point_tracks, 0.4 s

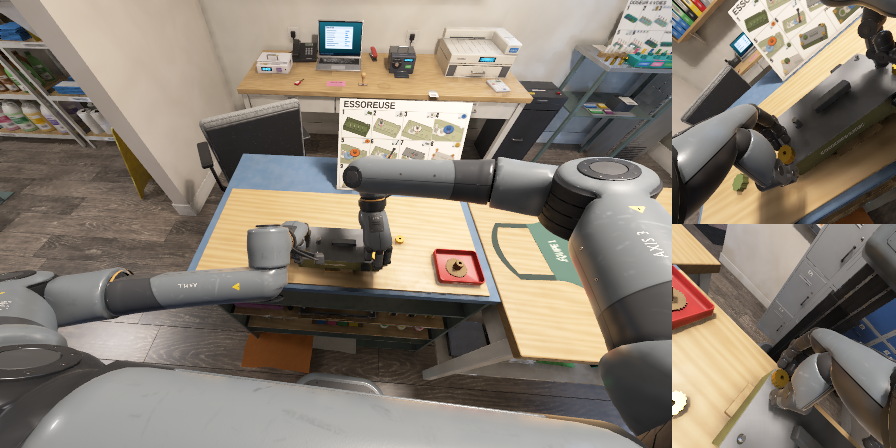R 108 80 640, -1 60 80, 11 80 -59, 33, tips 17 22 123, 26 71 124, 6 72 125, -13 40 67. L -92 73 646, 0 61 80, -10 79 -60, 34, tips 17 -22 123, 26 -72 124, 6 -72 124, -13 -40 66. Base. Head 6 53. Camera 643, 0 -60 -80
0: (383.2, 226.7, 0.544)
1: (373.6, 244.7, 0.656)
2: (377.9, 262.0, 0.624)
3: (0.017, 0.022, 0.123)
4: (0.026, 0.071, 0.124)
5: (0.006, 0.072, 0.125)
6: (-0.013, 0.040, 0.067)
10: (294.6, 223.2, 0.551)
11: (298.8, 259.1, 0.630)
12: (302.5, 241.9, 0.662)
13: (0.017, -0.022, 0.123)
14: (0.026, -0.072, 0.124)
15: (0.006, -0.072, 0.124)
16: (-0.013, -0.040, 0.066)
base: (0.000, 0.000, 0.000)
head: (0.105, 0.927)

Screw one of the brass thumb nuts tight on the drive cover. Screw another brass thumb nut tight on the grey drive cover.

0: (382.9, 227.2, 0.543)
1: (369.4, 246.3, 0.653)
2: (382.4, 260.7, 0.627)
6: (-0.013, 0.040, 0.066)
10: (295.4, 222.6, 0.551)
11: (304.1, 257.6, 0.632)
12: (297.8, 241.6, 0.662)
14: (0.026, -0.071, 0.125)
